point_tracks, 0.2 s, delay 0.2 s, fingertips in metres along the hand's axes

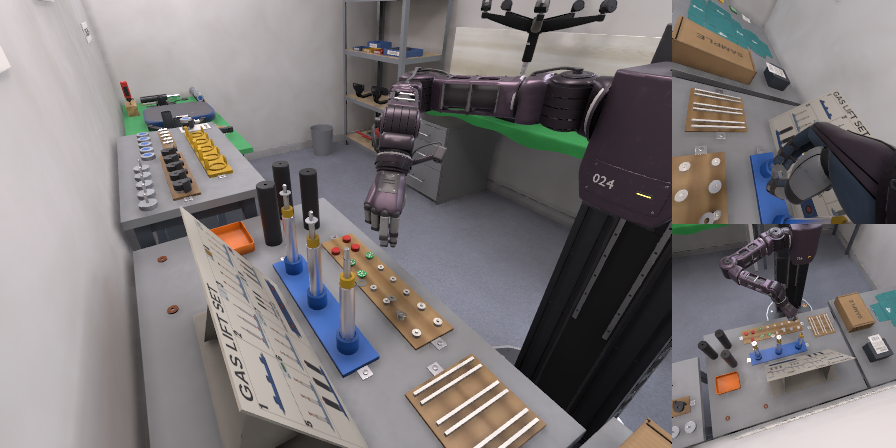R 99 24 621, 3 84 54, -31 52 -79, 16, tips 13 23 105, 20 51 106, 6 53 105, -8 35 50, -18 34 46. Base. Camera 561, -2 -84 -54
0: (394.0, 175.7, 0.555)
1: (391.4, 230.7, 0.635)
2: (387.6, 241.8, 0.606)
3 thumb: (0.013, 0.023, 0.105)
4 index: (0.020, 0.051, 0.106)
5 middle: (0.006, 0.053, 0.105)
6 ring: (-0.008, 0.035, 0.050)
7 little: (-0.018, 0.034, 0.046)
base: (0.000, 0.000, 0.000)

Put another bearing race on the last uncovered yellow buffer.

0: (365.8, 149.9, 0.475)
1: (365.9, 219.1, 0.548)
2: (361.4, 226.1, 0.531)
3 thumb: (0.013, 0.030, 0.104)
4 index: (0.019, 0.049, 0.105)
5 middle: (0.005, 0.049, 0.104)
